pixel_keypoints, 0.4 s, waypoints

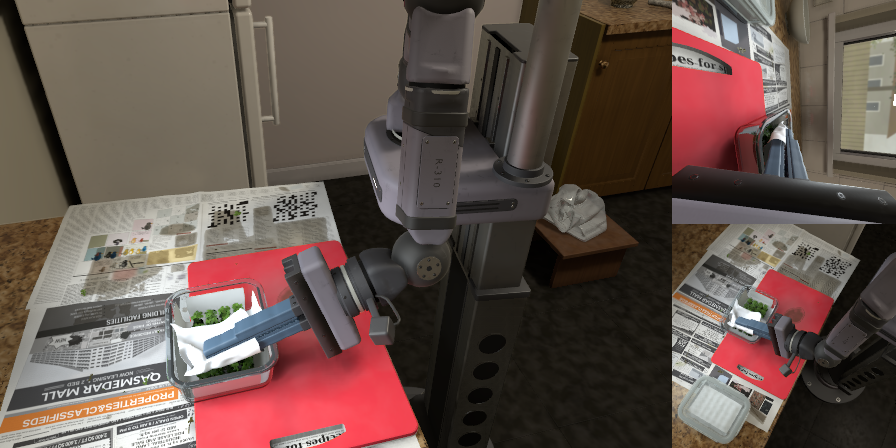R -145 154 661, -91 41 0, -37 -82 -44, 2. Camera 570, 0 -81 -58

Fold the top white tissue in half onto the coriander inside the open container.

R472635487386698501376674499
